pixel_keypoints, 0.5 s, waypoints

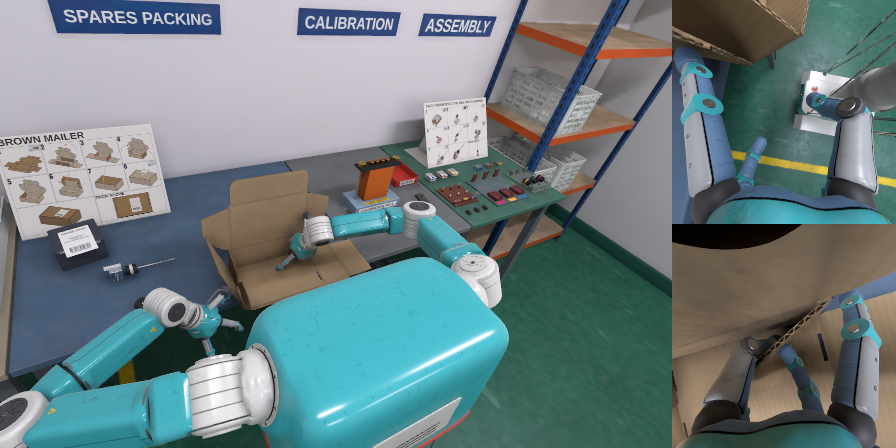R -131 95 1221, -40 35 84, 67 74 1, 0, tips 0 -10 124, 76 0 122, 0 1 120, -76 0 122. L -284 271 979, 35 45 82, 93 -13 -33, 66, tips 0 40 123, 93 0 111, 0 -40 123, -96 0 108. Base. Camera 1663, 14 -77 -63

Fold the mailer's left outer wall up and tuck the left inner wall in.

R471528506457542506461549505t500530478i501500500m500469469r500500500 L351615531402630503380630529t500500500i508500491m500499500r500500500 B500500500
